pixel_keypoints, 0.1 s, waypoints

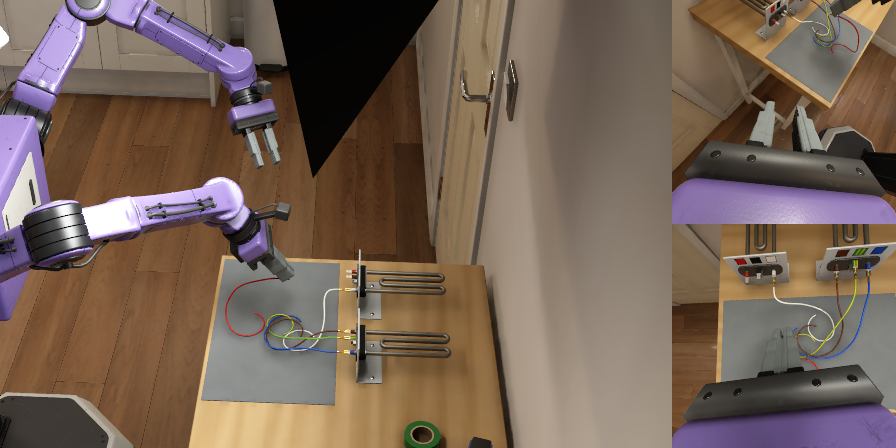R -97 90 1961, 54 62 57, 12 62 -78, 2. L -146 -136 2195, 32 94 -10, -89 26 -37, 28. Camera 2205, 3 -78 -62

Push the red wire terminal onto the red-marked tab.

R427493517464546515464554518 L414326500420408500441400500
